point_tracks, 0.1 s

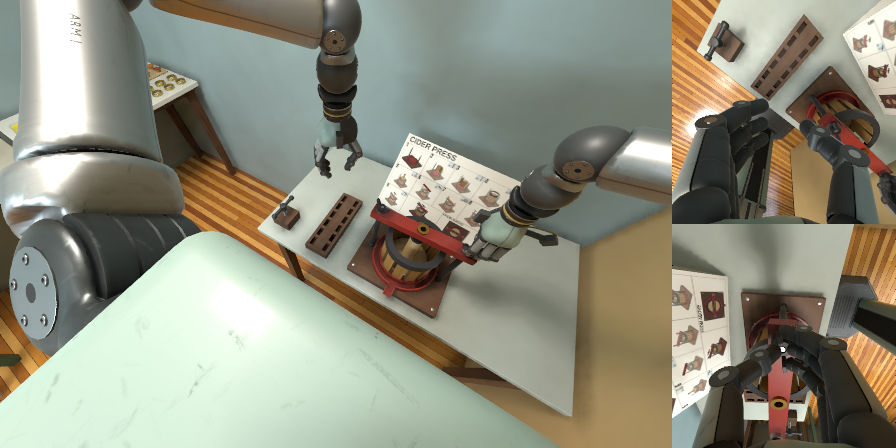R 360 62 574, 0 53 85, -40 77 -49, 5, tips 0 -12 142, 23 4 146, 0 11 144, -23 7 147. L 4 -155 601, 1 53 85, 100 -9 5, 36, tips 0 28 145, 23 -26 147, 0 -26 146, -23 -25 146. Base. Camera 800, 0 -53 -85
0: (505.5, 222.0, 0.472)
1: (475.8, 243.1, 0.580)
2: (474.9, 251.3, 0.568)
3: (0.000, -0.012, 0.142)
4: (0.023, 0.004, 0.146)
5: (0.000, 0.011, 0.144)
6: (-0.023, 0.007, 0.147)
10: (336.5, 124.8, 0.500)
11: (347.0, 164.4, 0.603)
12: (326.2, 166.0, 0.600)
13: (0.000, 0.028, 0.145)
14: (0.023, -0.026, 0.147)
15: (0.000, -0.026, 0.146)
16: (-0.023, -0.025, 0.146)
base: (0.000, 0.000, 0.000)

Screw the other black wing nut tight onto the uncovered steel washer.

0: (504.1, 221.2, 0.475)
1: (476.1, 243.8, 0.581)
2: (472.6, 248.9, 0.573)
3: (0.000, 0.017, 0.123)
4: (0.023, -0.014, 0.136)
5: (0.000, -0.007, 0.137)
6: (-0.023, -0.015, 0.135)
10: (336.5, 124.8, 0.500)
11: (346.9, 164.4, 0.603)
12: (326.2, 166.0, 0.601)
13: (0.000, 0.027, 0.144)
16: (-0.023, -0.026, 0.147)
